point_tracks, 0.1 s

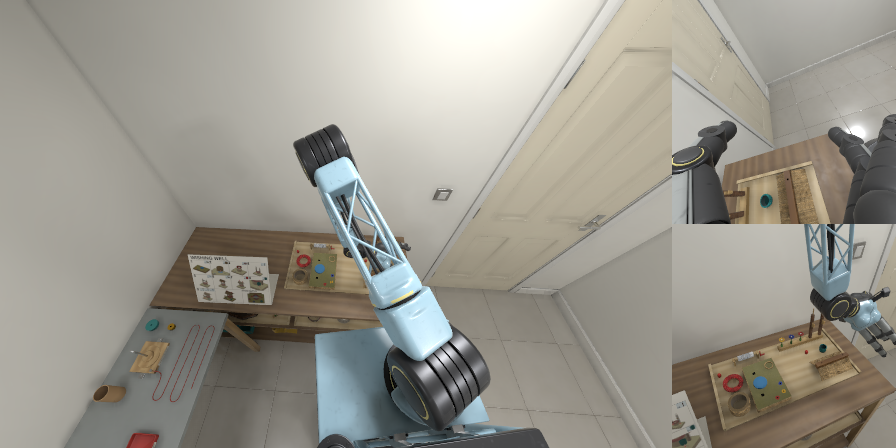R 308 182 1017, 86 35 38, -25 93 -29, 126, tips 0 -77 176, 30 124 157, 0 72 178, -30 124 157. Camera 1263, 0 -64 -76
0: (382.3, 255.5, 0.971)
1: (405.4, 247.7, 1.038)
2: (400.3, 279.2, 0.996)
3: (0.000, -0.077, 0.176)
4: (0.030, 0.124, 0.157)
5: (0.000, 0.072, 0.178)
6: (-0.030, 0.124, 0.157)

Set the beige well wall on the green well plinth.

0: (374.3, 250.3, 0.983)
1: (399.3, 248.2, 1.039)
2: (388.8, 275.5, 1.008)
3: (0.000, -0.071, 0.176)
4: (0.030, 0.125, 0.157)
5: (0.000, 0.068, 0.178)
6: (-0.030, 0.125, 0.157)
